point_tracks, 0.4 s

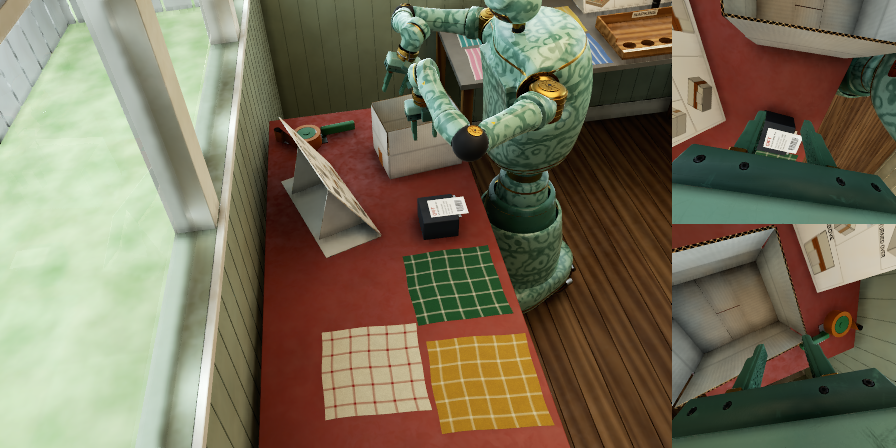R 193 -454 1997, -27 70 66, -96 -11 -27, 50. L 274 -277 1830, 12 71 70, 99 -17 0, 50. Base. Camera 1353, -11 -71 -70
0: (404.6, 56.4, 1.918)
1: (401.9, 89.9, 2.007)
2: (382.6, 86.3, 1.988)
10: (423.2, 100.0, 1.746)
11: (434.9, 131.2, 1.830)
12: (412.6, 135.0, 1.830)
base: (0.000, 0.000, 0.000)

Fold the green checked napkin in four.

0: (404.7, 56.6, 1.917)
1: (402.0, 90.0, 2.006)
2: (382.7, 86.4, 1.987)
10: (423.3, 100.3, 1.745)
11: (434.9, 131.5, 1.830)
12: (412.7, 135.2, 1.829)
base: (-0.002, 0.082, -0.003)
